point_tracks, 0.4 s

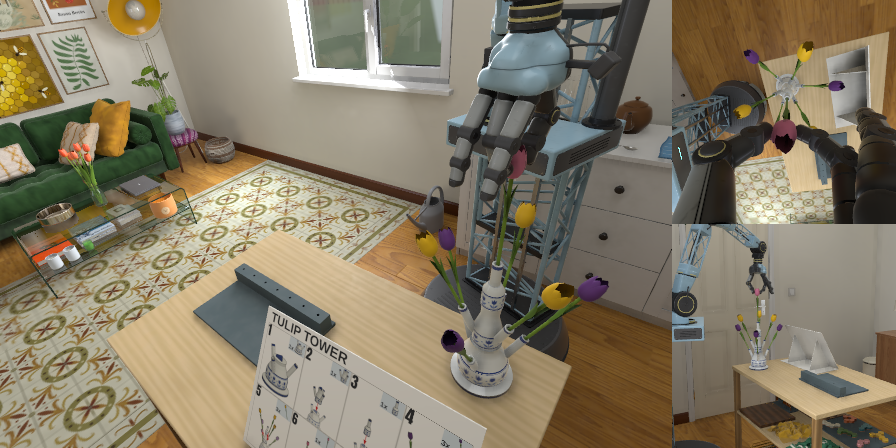R 273 -100 558, 15 82 55, -83 41 -39, 25, tips 0 -26 175, 30 101 174, 0 23 177, -30 95 176. Base. Camera 776, -11 -83 -54
0: (525.7, 73.6, 0.493)
1: (525.0, 151.6, 0.567)
2: (505.8, 161.8, 0.549)
3: (0.000, -0.026, 0.175)
4: (0.030, 0.101, 0.174)
5: (0.000, 0.023, 0.177)
6: (-0.030, 0.095, 0.176)
base: (0.000, 0.000, 0.000)

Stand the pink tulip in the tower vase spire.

0: (523.7, 82.0, 0.499)
1: (520.2, 159.7, 0.570)
2: (507.4, 166.7, 0.558)
3: (0.000, -0.013, 0.170)
5: (0.000, 0.004, 0.170)
6: (-0.030, 0.094, 0.176)
